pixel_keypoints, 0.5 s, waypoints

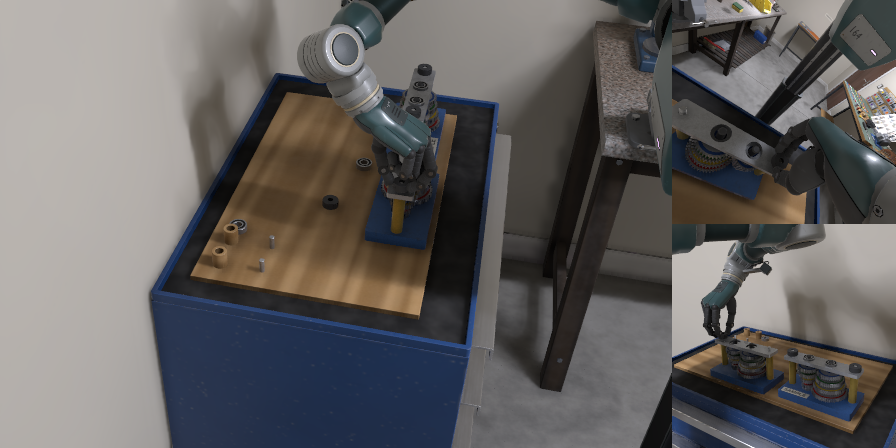R 96 -67 1218, 0 78 62, 96 17 -21, 19, tips 14 30 124, 24 64 125, 6 65 125, -10 40 63, -21 39 57. Base. Camera 831, 3 -78 -62

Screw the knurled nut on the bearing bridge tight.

R571326503563426506567439497t502511497i499495499m500494498r500500495l500500496 B500500500
